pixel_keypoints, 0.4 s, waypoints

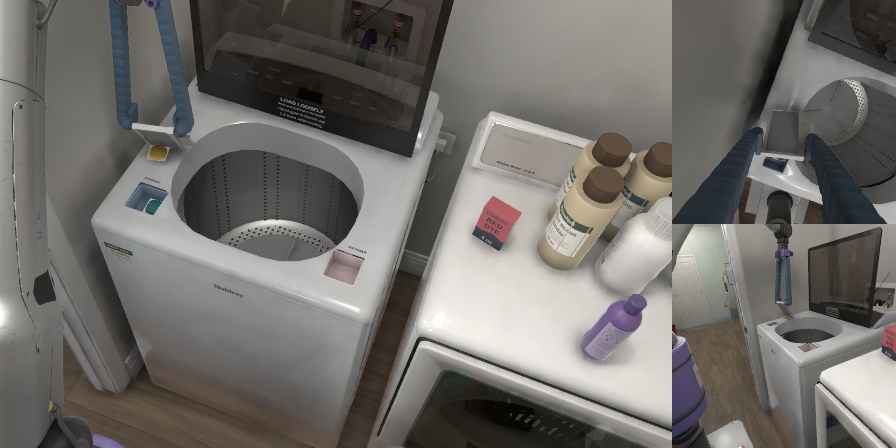R -361 -210 1224, -10 70 70, 99 12 2, 81. Camera 985, 9 -60 -79

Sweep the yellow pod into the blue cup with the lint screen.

R304295471289370473336378472
